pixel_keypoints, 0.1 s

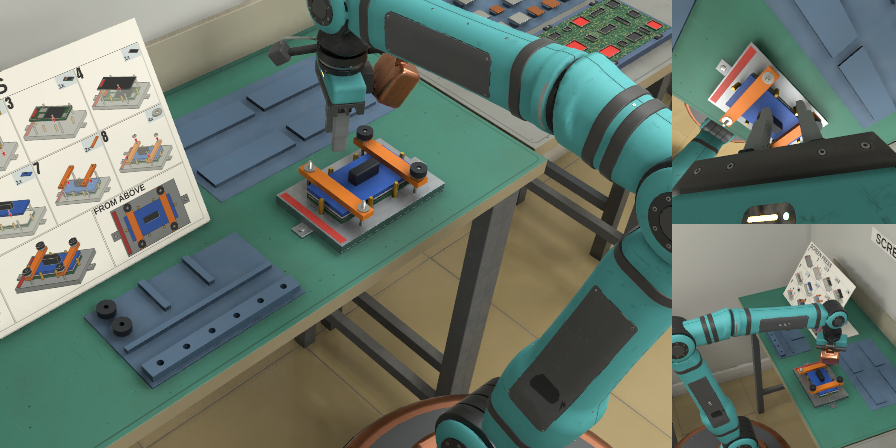R 0 -131 1446, -6 73 68, -21 -68 70, 34. Camera 984, 6 -73 -68

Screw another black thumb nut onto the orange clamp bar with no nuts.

R470294469478413474455383469
